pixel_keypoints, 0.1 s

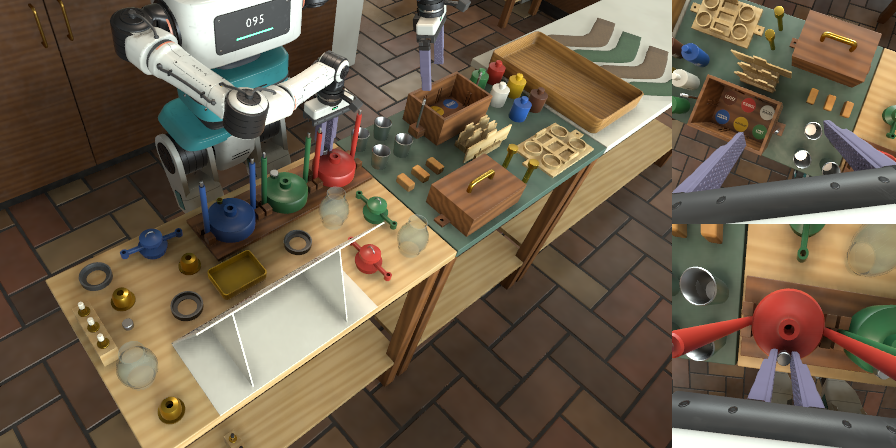R -33 -211 1497, -10 64 76, -77 43 -47, 22. L 264 -413 1478, 15 71 69, -35 69 -63, 128. Base. Camera 1059, 10 -64 -76

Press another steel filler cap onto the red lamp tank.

R491333500494380501480390498 L594210500 B500500500
